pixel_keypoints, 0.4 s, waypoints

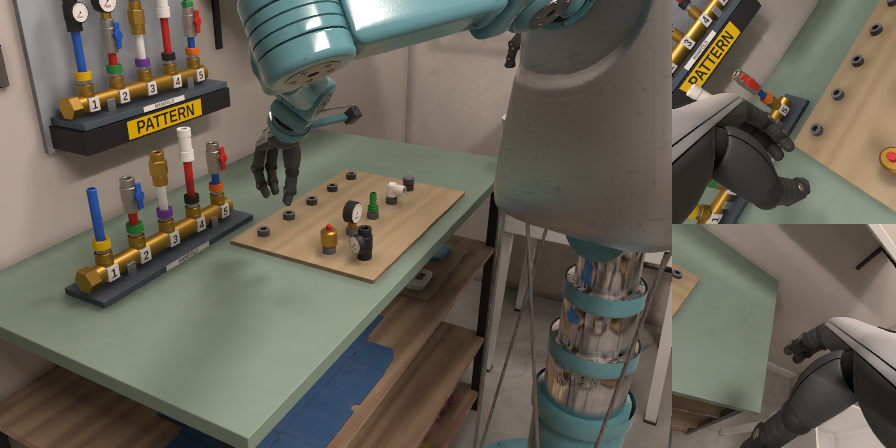R 423 -339 1350, 1 91 42, -64 -32 70, 96, tips 15 -12 123, 21 106 124, 4 106 125. L -94 -52 1042, 0 90 43, 59 35 -73, 33, tips 15 -23 124, 21 -70 125, 4 -71 125. Base. Camera 529, -1 -91 -42

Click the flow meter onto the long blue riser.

R701176500 L528387528531496524526479527t500500500i500500500m500500500 B500500500
